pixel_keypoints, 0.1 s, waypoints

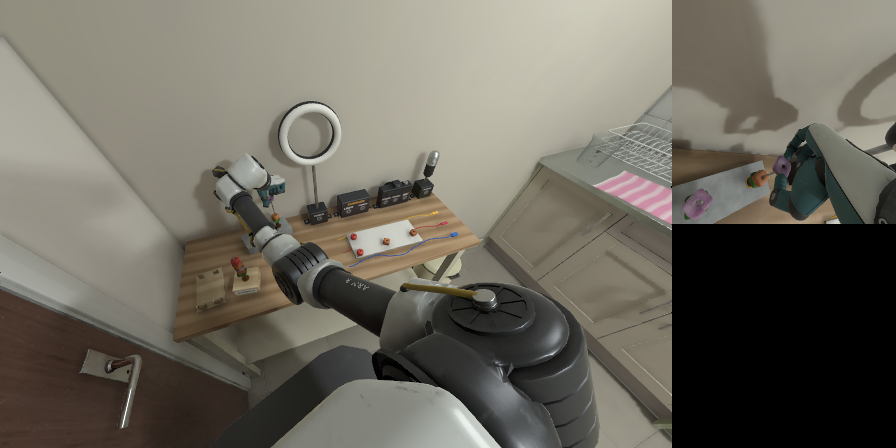R -227 -81 789, -1 67 74, 14 -73 67, 12, tips 18 28 107, 18 64 108, 6 45 63, -10 43 56, -22 42 51. Base. Head -36 47. Camera 697, 0 -67 -74

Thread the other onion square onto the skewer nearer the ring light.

R428425511435470514437465504t501510495i502490496m500500500r500500500l501499501 B500500500 E502501
